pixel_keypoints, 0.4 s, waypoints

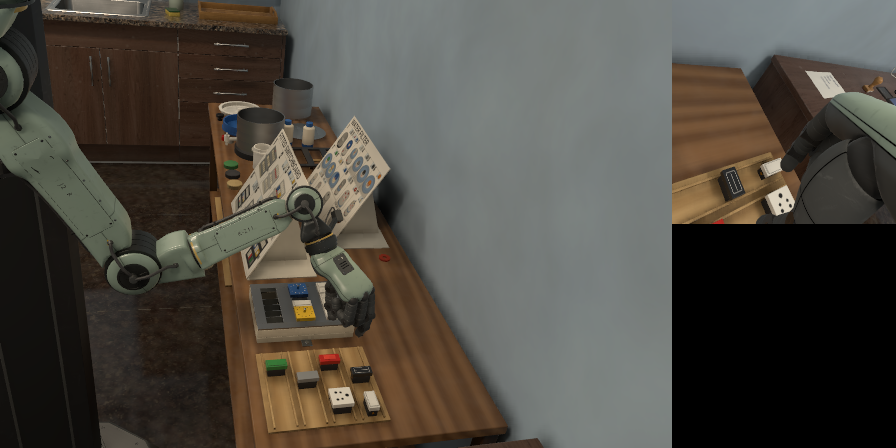R 22 200 1216, -10 87 48, 77 38 -52, 31, tips 20 21 149, 19 91 150, 8 52 90, -13 48 80. Base. Camera 927, 12 -86 -49

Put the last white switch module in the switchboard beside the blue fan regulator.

R540611464524672471540698458t500500500i500500500m500500500r500500500 B500500500
